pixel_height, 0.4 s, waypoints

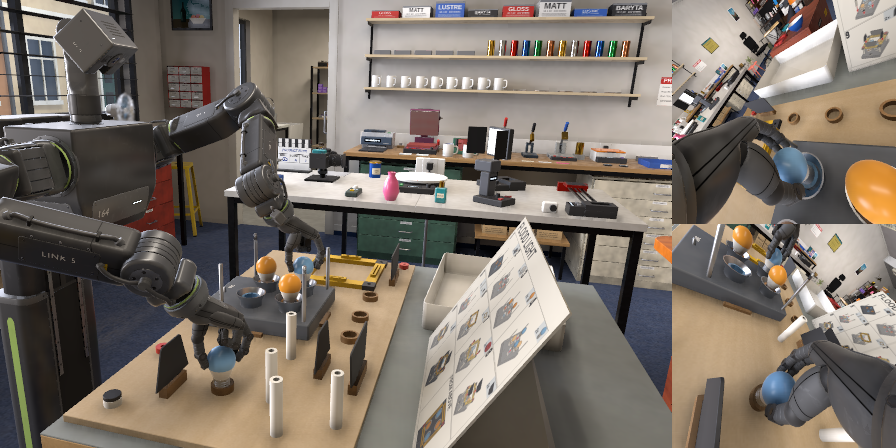R -169 408 708, 0 100 0, 81 0 59, 38, tips 11 14 104, 21 64 105, 5 65 106, -8 36 47, -18 35 43. L -58 365 1019, 0 100 0, -86 0 -51, 46, tips 12 -10 104, 20 -68 105, 5 -68 106, -8 -34 55, -18 -33 50. Base. Camera 476, 1 26 97, 100 -3 0

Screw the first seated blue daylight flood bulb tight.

R220356069500500500485t501516497i499492499m500493499r500499501l500500500 L302264114501478500499t501499501i500500500m500501500r500500500l500500500 B500500500
